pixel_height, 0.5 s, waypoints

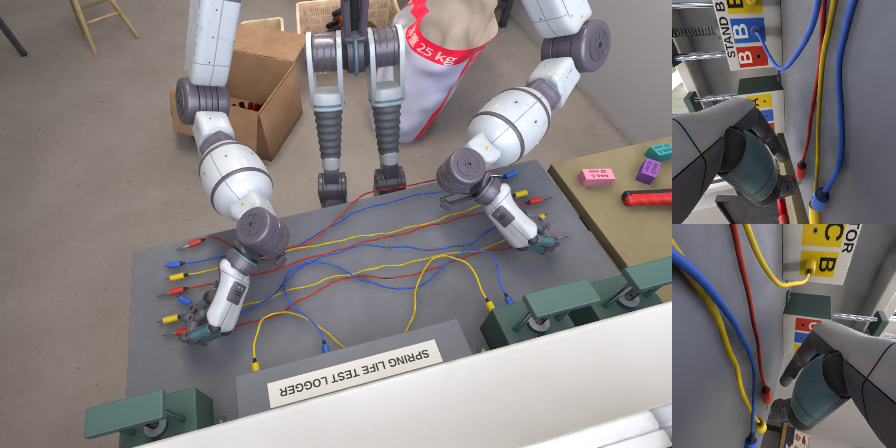R -349 792 304, -86 49 -14, 12 -6 -99, 10, tips 21 36 153, 23 80 155, 9 54 92. L 429 793 500, 86 49 12, -18 6 98, 10, tips 21 -37 153, 23 -80 155, 8 -54 92. Camera 828, -5 82 57, 100 6 0

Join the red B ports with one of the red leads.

R189329013500500500499t500499500i500500499m500500500 L545239012500501500499t500500500i500500500m500500499
